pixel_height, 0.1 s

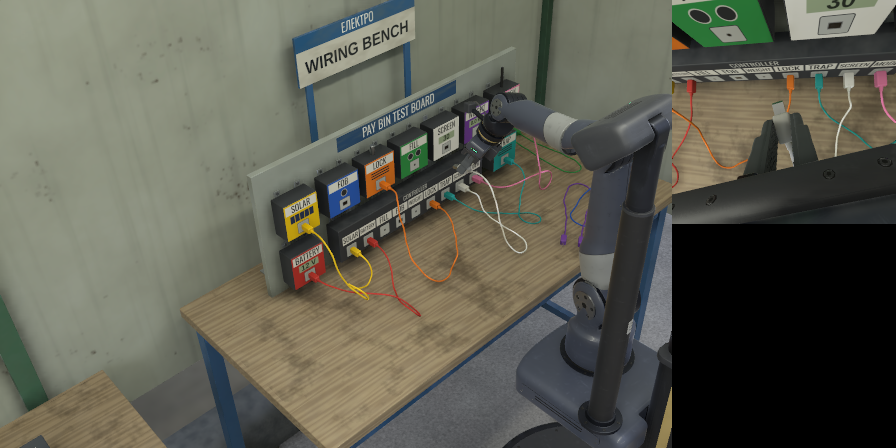R 242 1028 1636, -41 86 29, 57 0 82, 17. Base. Camera 1242, -5 58 81, 100 8 0

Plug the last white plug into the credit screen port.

R466157219501518499483 B500500500
